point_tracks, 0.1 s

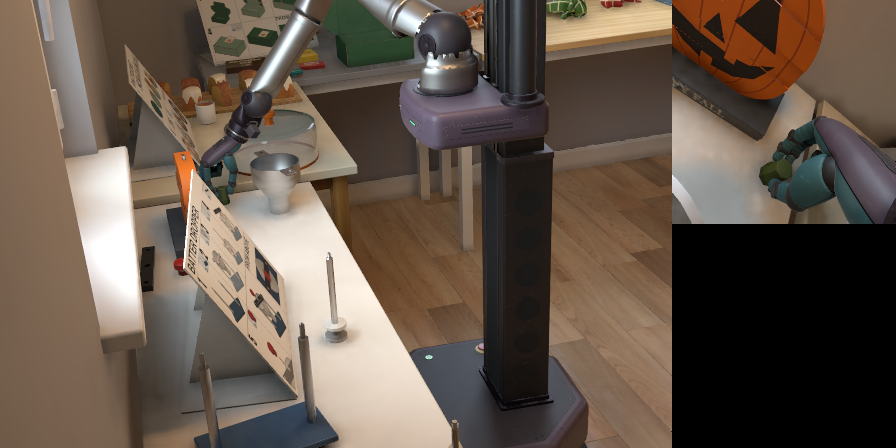R -282 -82 2310, 8 90 42, -97 17 -18, 20, tips 15 27 125, 24 62 126, 7 63 126, -10 40 66, -22 39 59. Base. Camera 1668, -8 -90 -42
0: (214.0, 143.8, 2.259)
1: (228.5, 188.3, 2.314)
2: (212.3, 190.9, 2.307)
3: (0.015, 0.027, 0.125)
4: (0.024, 0.062, 0.126)
5: (0.007, 0.063, 0.126)
6: (-0.010, 0.040, 0.066)
7: (-0.022, 0.039, 0.059)
base: (0.000, 0.000, 0.000)

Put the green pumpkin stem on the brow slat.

0: (214.0, 143.9, 2.260)
1: (225.1, 188.9, 2.312)
2: (215.7, 190.4, 2.308)
3: (0.017, 0.049, 0.118)
4: (0.022, 0.051, 0.123)
5: (0.006, 0.056, 0.123)
6: (-0.010, 0.040, 0.064)
7: (-0.021, 0.039, 0.058)
